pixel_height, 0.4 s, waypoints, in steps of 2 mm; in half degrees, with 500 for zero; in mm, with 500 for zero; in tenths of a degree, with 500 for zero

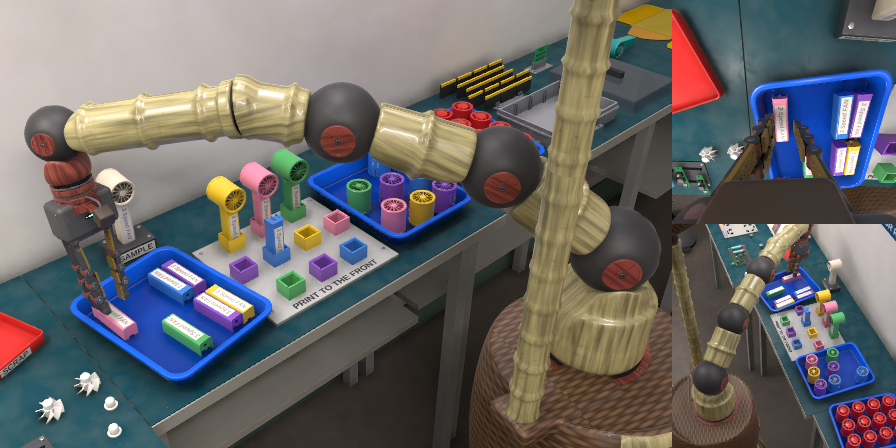R -373 797 939, 13 98 -11, 68 -1 73, 30. Base. Camera 1660, -1 58 82, 100 1 0

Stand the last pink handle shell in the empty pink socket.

R102290431499500500500
